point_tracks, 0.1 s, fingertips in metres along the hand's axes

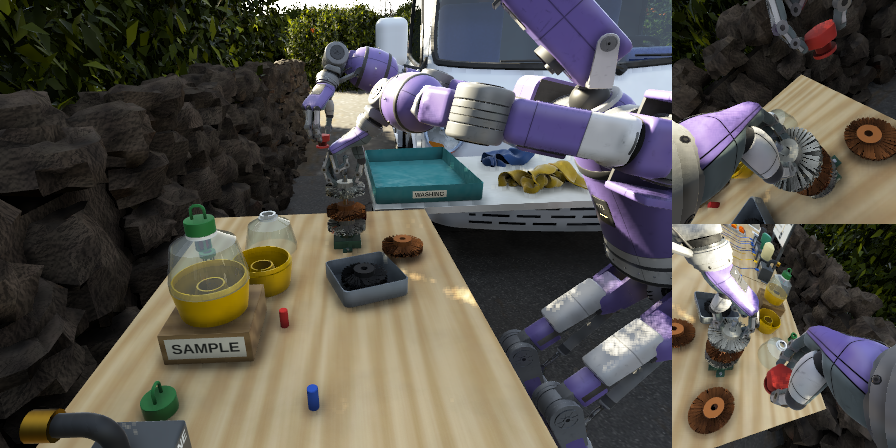R -39 -244 1137, 5 92 38, -56 34 -76, 36, tips 14 19 124, 25 70 126, 7 71 125, -10 43 56. L 25 -110 1029, 4 92 38, 99 2 -16, 35, tips 16 -25 124, 24 -75 125, 5 -74 125, -10 -43 56. Base. Camera 466, -5 -92 -38
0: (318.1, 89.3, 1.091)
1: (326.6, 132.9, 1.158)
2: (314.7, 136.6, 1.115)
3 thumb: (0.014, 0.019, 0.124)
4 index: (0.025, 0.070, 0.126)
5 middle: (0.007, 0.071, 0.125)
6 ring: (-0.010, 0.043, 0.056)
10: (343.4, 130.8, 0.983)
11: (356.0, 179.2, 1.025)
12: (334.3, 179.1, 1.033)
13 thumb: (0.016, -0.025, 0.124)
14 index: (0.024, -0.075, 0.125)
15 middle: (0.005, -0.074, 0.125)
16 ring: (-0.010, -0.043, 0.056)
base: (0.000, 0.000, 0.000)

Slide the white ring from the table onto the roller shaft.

0: (318.1, 89.3, 1.091)
1: (325.2, 133.4, 1.153)
2: (316.3, 136.1, 1.121)
3 thumb: (0.020, 0.060, 0.108)
4 index: (0.022, 0.049, 0.119)
5 middle: (0.006, 0.050, 0.116)
10: (343.9, 137.8, 0.991)
11: (354.0, 185.5, 1.033)
12: (337.4, 185.5, 1.040)
13 thumb: (0.016, -0.024, 0.124)
14 index: (0.024, -0.076, 0.125)
15 middle: (0.005, -0.075, 0.125)
16 ring: (-0.010, -0.044, 0.056)
